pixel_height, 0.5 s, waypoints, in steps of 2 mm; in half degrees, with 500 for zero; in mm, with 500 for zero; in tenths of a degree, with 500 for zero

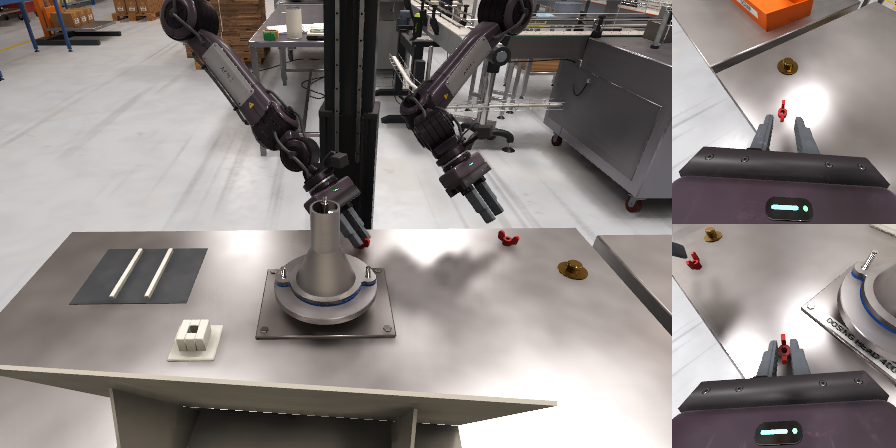R 50 493 713, 58 68 -45, -61 0 -79, 17. L 321 457 754, 56 67 -49, -66 0 -76, 30. Base. Camera 1296, 0 54 84, 100 0 0

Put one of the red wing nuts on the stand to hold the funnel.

R360216427500500500483 L506234400501499501500 B500500500
